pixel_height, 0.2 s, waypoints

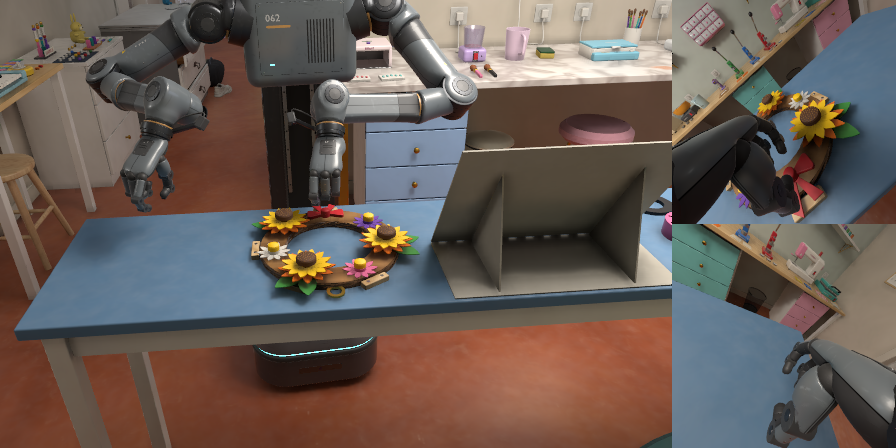R -384 519 1005, 1 100 -1, -43 -1 -90, 26, tips 17 17 107, 27 76 109, 6 43 75, -13 40 67. L -42 549 1070, -1 100 -1, 5 1 100, 17, tips 18 -22 108, 26 -69 109, 6 -44 75, -13 -41 66. Base. Camera 603, -1 49 87, 100 2 0

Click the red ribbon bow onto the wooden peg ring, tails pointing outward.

R154204084500500500501t500500500i500500500m500500500r500500499 L304187078500500500505t500504500i501495501m500500500r500500499 B500500500
